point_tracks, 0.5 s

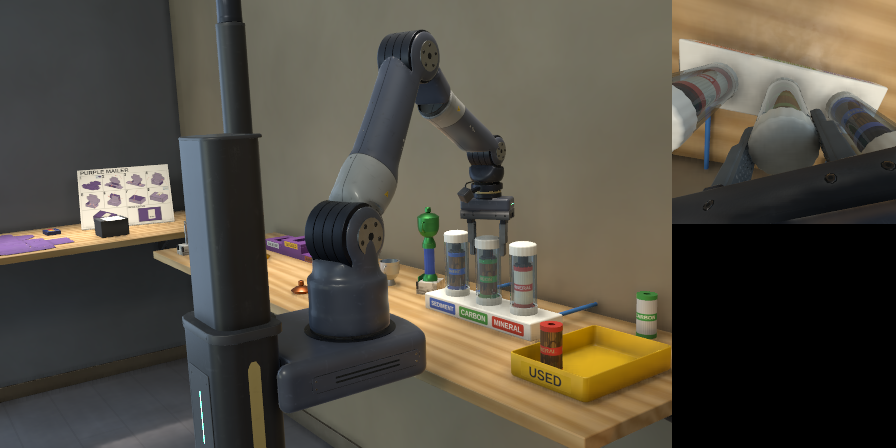R 344 58 1616, 5 98 17, -88 -3 47, 56. Base. Camera 503, -5 -99 -16
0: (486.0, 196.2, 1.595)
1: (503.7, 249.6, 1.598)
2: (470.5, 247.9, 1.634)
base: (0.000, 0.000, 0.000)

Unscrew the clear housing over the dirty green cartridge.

0: (485.9, 196.0, 1.596)
1: (501.5, 248.0, 1.614)
2: (471.7, 249.1, 1.618)
